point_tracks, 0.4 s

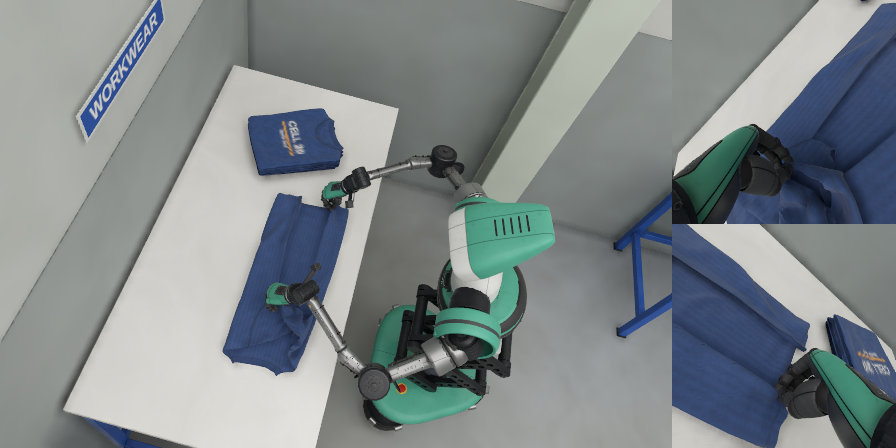R -14 -61 2112, 1 55 84, -97 -20 15, 0, tips 12 49 121, 22 53 125, 3 55 126, -12 47 122, -28 49 109. L -181 259 1863, -3 56 83, 90 38 -22, 0, tips 17 -47 121, 23 -59 126, 5 -54 124, -12 -51 122, -28 -53 110. Base. Camera 2623, 12 -52 -85
0: (330.6, 187.7, 2.011)
1: (333.9, 207.4, 2.110)
2: (328.7, 206.4, 2.113)
3: (0.012, 0.049, 0.121)
4: (0.022, 0.053, 0.125)
5: (0.003, 0.055, 0.126)
6: (-0.012, 0.047, 0.122)
7: (-0.028, 0.049, 0.109)
10: (278.4, 284.1, 1.763)
11: (283.0, 302.2, 1.861)
12: (277.7, 299.7, 1.865)
13: (0.017, -0.047, 0.121)
14: (0.023, -0.059, 0.126)
15: (0.005, -0.054, 0.124)
16: (-0.012, -0.051, 0.122)
17: (-0.028, -0.053, 0.110)
base: (0.000, 0.000, 0.000)

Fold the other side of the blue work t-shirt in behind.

0: (326.9, 187.2, 2.013)
1: (330.3, 206.8, 2.112)
2: (325.1, 205.8, 2.115)
3: (0.019, 0.068, 0.110)
4: (0.019, 0.036, 0.118)
5: (0.004, 0.046, 0.121)
10: (273.3, 282.9, 1.771)
11: (278.4, 301.4, 1.868)
12: (273.3, 298.8, 1.873)
13: (0.019, -0.068, 0.110)
14: (0.020, -0.040, 0.118)
15: (0.005, -0.047, 0.121)
